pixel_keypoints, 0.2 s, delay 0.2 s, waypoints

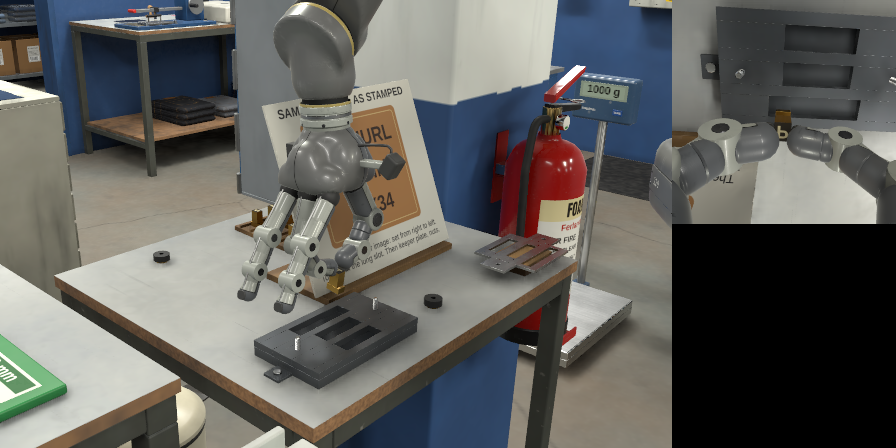R 1 55 895, 6 95 29, -68 26 -69, 5, tips 0 -16 158, 30 115 164, 0 12 160, -30 115 164. Base. Camera 446, 1 -94 -35

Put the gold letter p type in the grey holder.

R496451512508588510497596513t500502499i500500500m500497499r500500500 B501500499
